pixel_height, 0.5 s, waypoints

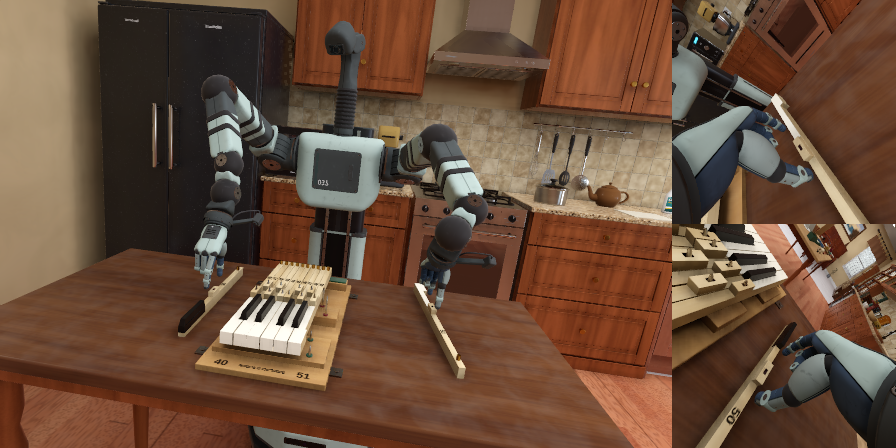R -242 350 859, 0 100 0, -10 0 -100, 43, tips 13 1 104, 13 77 105, 6 36 62, -8 34 56. L 260 352 870, 0 100 0, 0 0 -100, 43, tips 12 -1 104, 13 -77 105, 6 -36 62, -8 -34 55. Base. Camera 410, 2 23 97, 100 -10 0

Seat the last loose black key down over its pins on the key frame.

R213277060500500500500t500500500i500500500m500500500r499499500 L433296058t501500500i500500500m500500500r500500500 B500500500
